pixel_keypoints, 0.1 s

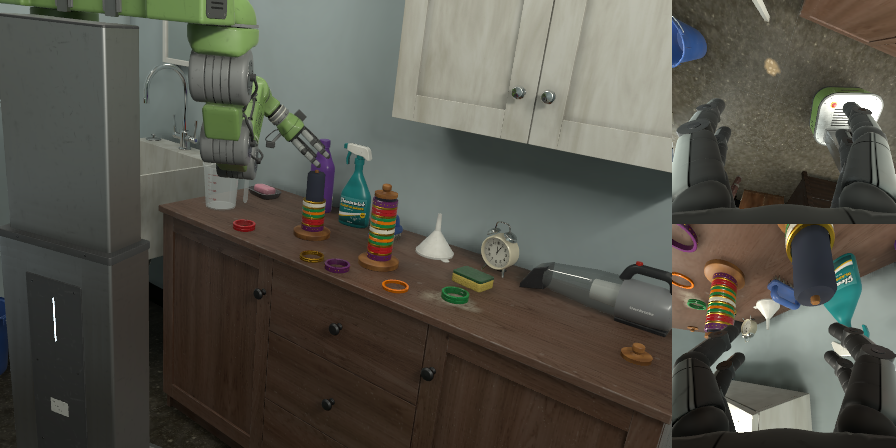R -50 -204 1821, 69 65 32, -13 -33 94, 101, tips 18 -58 147, 18 58 147, -18 58 147, -18 -58 147. L -776 -60 1845, -9 95 31, 92 20 -34, 126, tips 18 74 147, 18 -74 147, -18 -74 147, -18 74 147. Base. Camera 646, 9 -95 -31

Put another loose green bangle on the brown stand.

R469349482501400478496385484t500499500i500500500m500500500r500499500 L238410500259475500221462500 B500500500
